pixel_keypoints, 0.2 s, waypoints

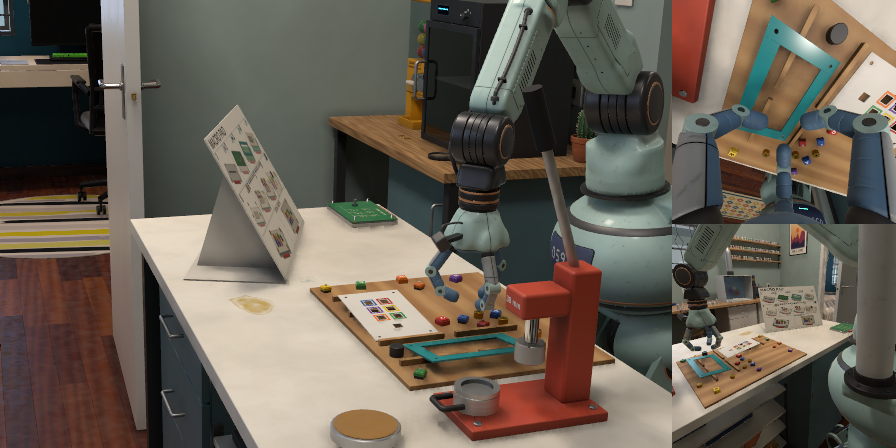R 205 119 1502, -2 96 28, -30 -27 91, 39, tips 0 -27 133, 24 14 132, -24 14 132. Base. Camera 590, 2 -96 -26

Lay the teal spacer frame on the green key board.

R647519479652646477632624480t500500500i501501500m500500500
